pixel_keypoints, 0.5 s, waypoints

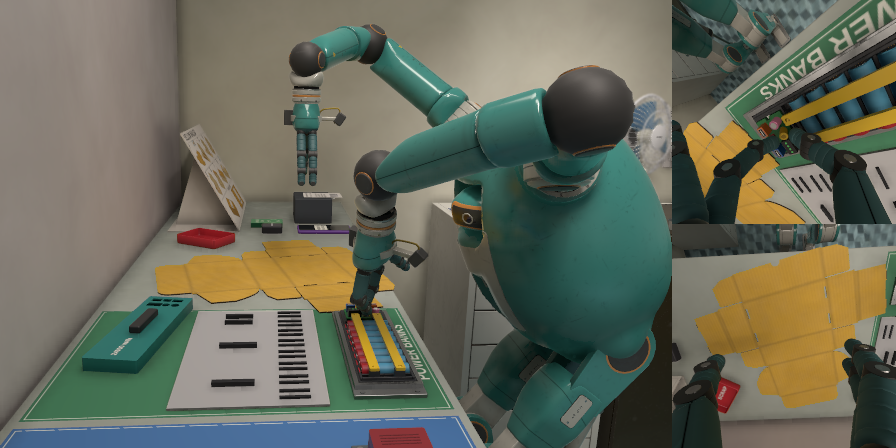R -66 -108 1293, -3 98 22, 10 22 -97, 126, tips 0 -75 146, 12 74 147, -12 74 147. L 57 128 987, -2 84 54, -52 46 -72, 55, tips 0 14 145, 12 -104 128, -12 -12 148. Base. Camera 386, 3 -98 -22

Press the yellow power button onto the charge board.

R469338500 L534500557523616517544591527t500500500i500500500m500499499 B500500500
